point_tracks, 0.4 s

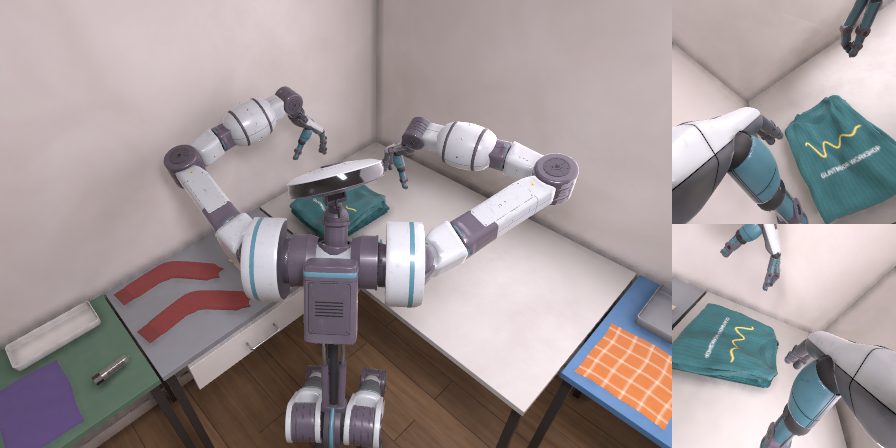R 225 -183 1736, 8 79 61, -37 -55 75, 119, tips 21 -14 152, 30 130 154, 6 130 155. L -105 -287 1855, -14 84 52, -73 27 -63, 119, tips 21 14 152, 30 -130 153, 6 -131 154. Base. Camera 1292, -5 -75 -66
0: (394.4, 146.4, 1.662)
1: (403.4, 183.4, 1.684)
2: (386.2, 166.2, 1.788)
3: (0.021, -0.014, 0.152)
4: (0.030, 0.130, 0.154)
5: (0.006, 0.130, 0.155)
10: (312.2, 123.7, 1.792)
11: (295.6, 155.1, 1.811)
12: (321.8, 149.0, 1.899)
13: (0.021, 0.014, 0.152)
14: (0.030, -0.130, 0.153)
15: (0.006, -0.131, 0.154)
base: (0.000, 0.000, 0.000)

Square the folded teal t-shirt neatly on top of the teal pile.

done
